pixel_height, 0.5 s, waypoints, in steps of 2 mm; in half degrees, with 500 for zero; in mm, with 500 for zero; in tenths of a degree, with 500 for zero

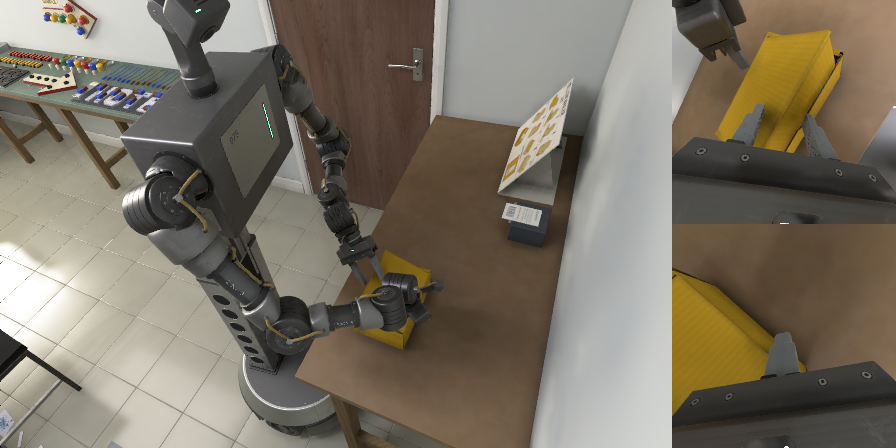R 102 1082 621, 28 95 14, 46 0 -89, 0. L -26 1045 741, 39 74 -55, -85 52 10, 54. Base. Camera 1944, -9 73 68, 99 13 0

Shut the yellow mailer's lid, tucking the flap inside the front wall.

R420316431 L370285429500500501499
